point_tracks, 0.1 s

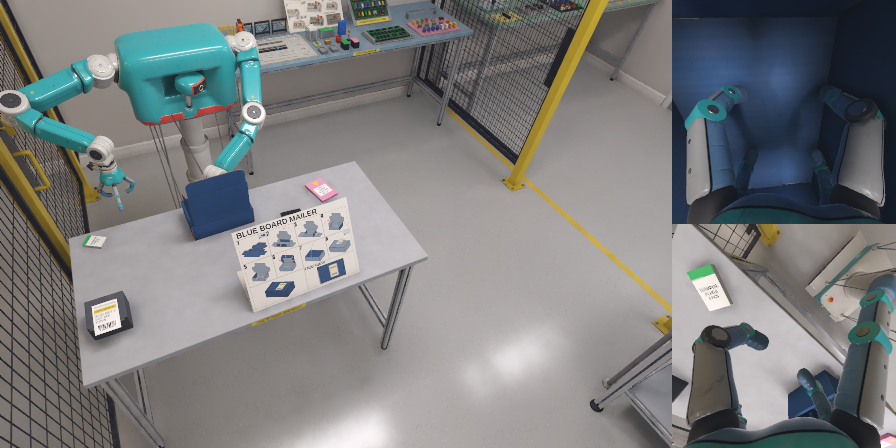R -824 -113 1653, -5 69 73, 91 -27 32, 46, tips 0 -29 111, 96 0 109, 0 30 111, -95 0 110. L -455 -24 1776, -1 74 68, 95 23 -23, 99, tips 0 56 123, 56 0 123, 0 -56 123, -56 0 123. Base. Camera 2185, 5 -68 -74
0: (108.3, 168.9, 1.566)
1: (109.2, 195.6, 1.643)
2: (127.8, 191.3, 1.664)
3: (0.000, -0.029, 0.111)
4: (0.096, 0.000, 0.109)
5: (0.000, 0.030, 0.111)
6: (-0.095, 0.000, 0.110)
10: (218.9, 194.3, 1.695)
11: (236.9, 220.5, 1.763)
12: (211.1, 214.0, 1.790)
13: (0.000, 0.056, 0.123)
14: (0.056, 0.000, 0.123)
15: (0.000, -0.056, 0.123)
16: (-0.056, 0.000, 0.123)
base: (0.000, 0.000, 0.000)

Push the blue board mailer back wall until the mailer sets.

0: (108.3, 168.9, 1.566)
1: (109.2, 195.5, 1.643)
2: (127.7, 191.3, 1.664)
3: (0.000, -0.030, 0.111)
4: (0.097, 0.000, 0.108)
6: (-0.098, 0.000, 0.107)
16: (-0.057, 0.000, 0.123)
base: (0.009, 0.000, 0.000)
